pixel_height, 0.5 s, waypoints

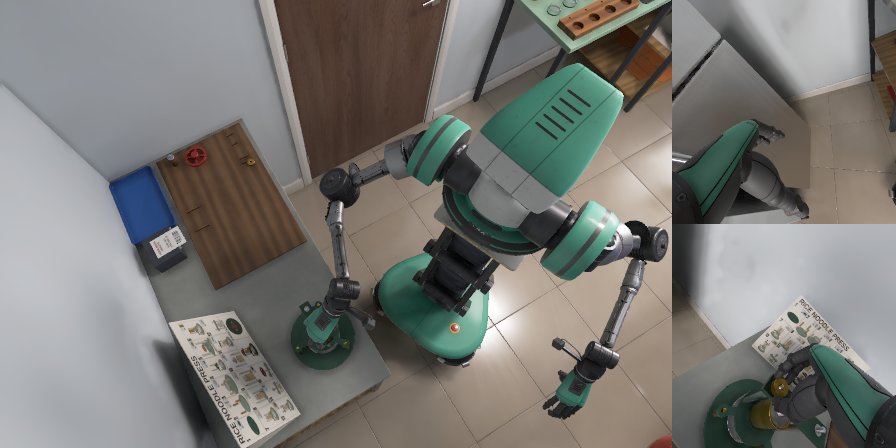R -101 1331 212, -1 100 0, -68 0 -73, 22, tips 13 28 124, 25 64 126, 5 66 125, -10 43 56, -22 42 51. L 571 1489 71, 0 100 2, 49 -2 87, 96, tips 15 12 123, 21 -101 126, 4 -106 126, -13 -107 122, -28 -104 102. Base. Camera 1609, -5 92 39, 100 5 0

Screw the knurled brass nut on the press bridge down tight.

R324335279500431499501t502501500i499502500m502500501r500497510l501497508 L553390121t500500500i500496499m500500500l500500500 B500500500
